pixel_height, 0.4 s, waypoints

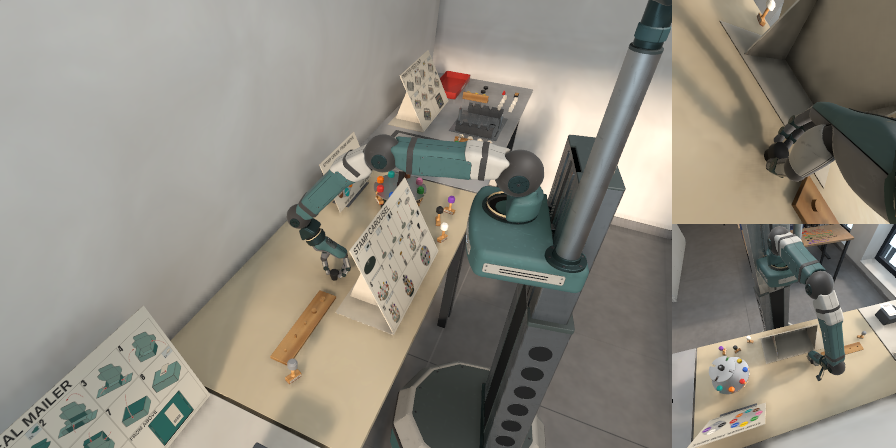R 5 1110 1194, -2 100 -10, 99 0 -17, 23, tips 16 26 124, 24 64 125, 6 65 126. Base. Camera 1139, 0 61 79, 100 -1 0

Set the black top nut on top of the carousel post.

R334263060499499501485t501517496i499492498m500490496 B500500500
